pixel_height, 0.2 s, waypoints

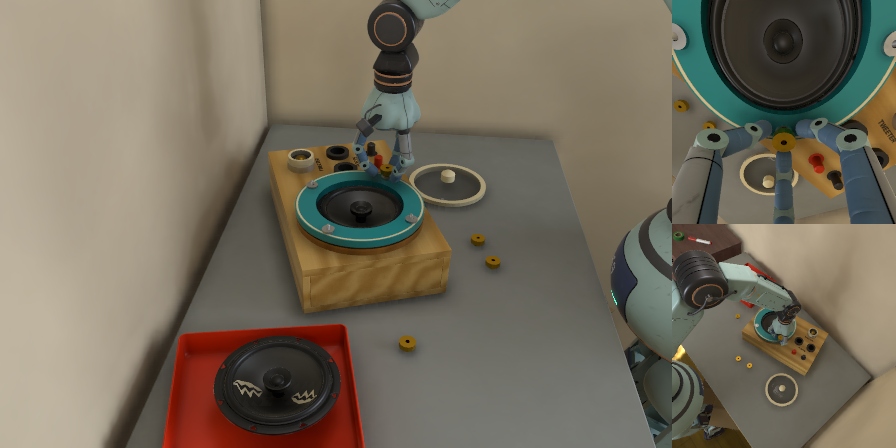R 91 552 951, 0 100 0, -49 0 87, 30, tips 0 -23 146, 20 11 146, -20 11 147. Base. Camera 688, 0 58 82, 100 -1 0

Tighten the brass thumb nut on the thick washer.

R386167136500441500499t500500500i500500500m499500500 B500500500
